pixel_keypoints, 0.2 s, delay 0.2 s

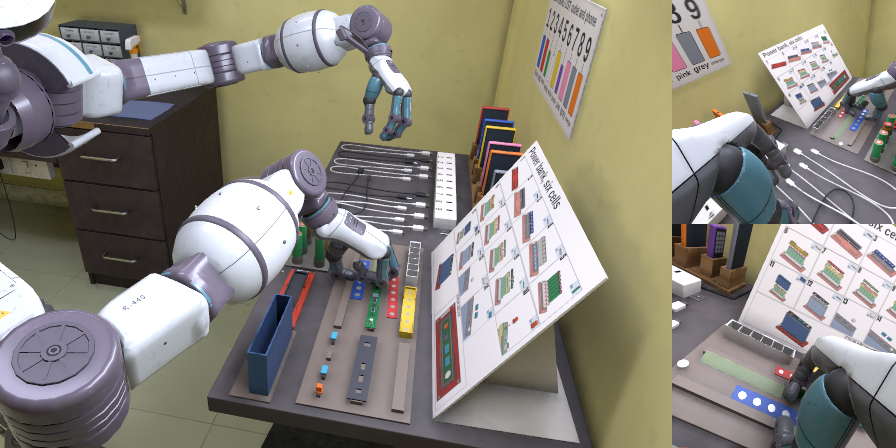R 49 111 962, 1 81 59, 97 14 -20, 11, tips 24 36 134, 26 80 135, 8 54 93. L 100 -222 1206, -25 93 28, -73 -37 57, 30, tips 21 -33 153, 30 -83 155, 6 -83 155. Base. Camera 578, 4 -87 -50

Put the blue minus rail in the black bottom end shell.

R527515502518589501531592502t500503500i500496501m500500500 L555282500532354502550363499t500500500i500500500m500500500 B500500500
